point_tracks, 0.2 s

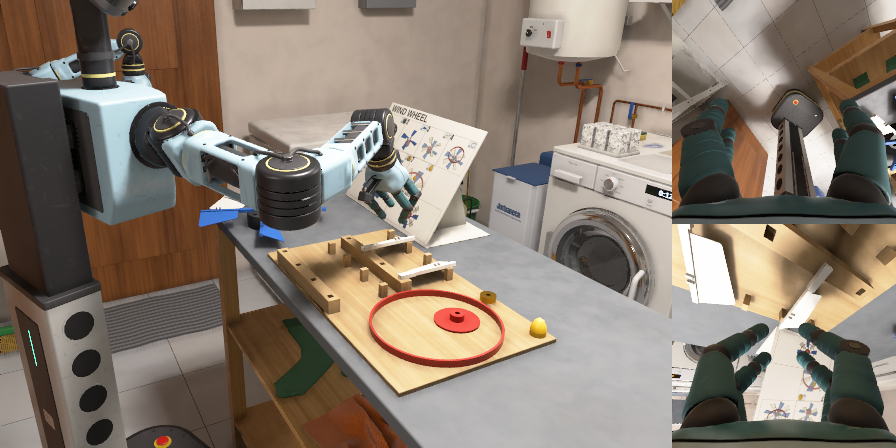R 126 -30 1203, 27 68 68, -82 -22 53, 30, tips 18 -23 131, 19 23 131, -19 23 131, -19 -23 131. L -553 -285 1605, 0 93 37, 99 5 -11, 112, tips 19 66 131, 19 -66 131, -19 -66 131, -19 66 131. Base. Camera 553, 0 -93 -37
0: (382.8, 166.5, 1.121)
1: (405.0, 211.4, 1.190)
2: (384.5, 206.6, 1.216)
3: (0.018, -0.023, 0.131)
4: (0.019, 0.023, 0.131)
5: (-0.019, 0.023, 0.131)
6: (-0.019, -0.023, 0.131)
10: (133.7, 78.6, 1.560)
11: (161.5, 122.7, 1.598)
12: (116.9, 121.4, 1.612)
13: (0.019, 0.066, 0.131)
14: (0.019, -0.066, 0.131)
15: (-0.019, -0.066, 0.131)
16: (-0.019, 0.066, 0.131)
base: (0.000, 0.000, 0.000)

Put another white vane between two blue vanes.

0: (394.4, 178.0, 1.061)
1: (422.4, 229.2, 1.108)
2: (405.3, 221.7, 1.147)
3: (0.018, -0.023, 0.130)
6: (-0.019, -0.022, 0.131)
10: (133.7, 78.6, 1.560)
11: (161.5, 122.7, 1.598)
12: (117.0, 121.4, 1.612)
